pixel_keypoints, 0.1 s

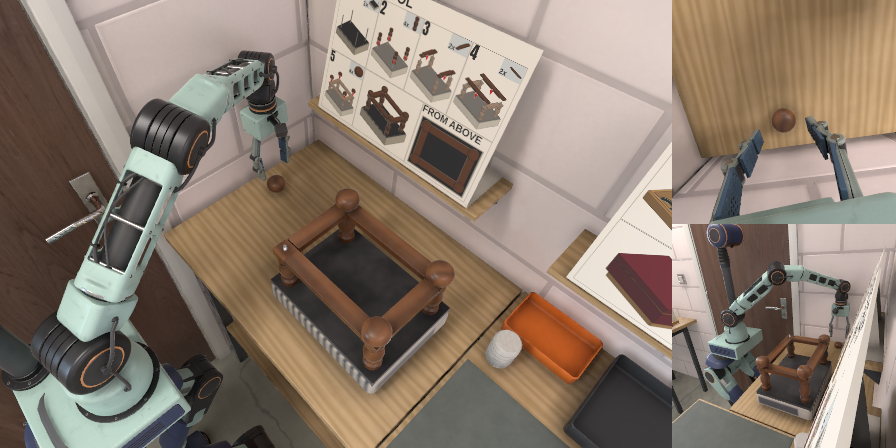R -164 -156 1183, 2 63 78, -65 60 -47, 74. Base. Camera 924, -1 -62 -79

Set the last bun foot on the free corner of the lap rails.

R430357504449397503423426503 B500500500
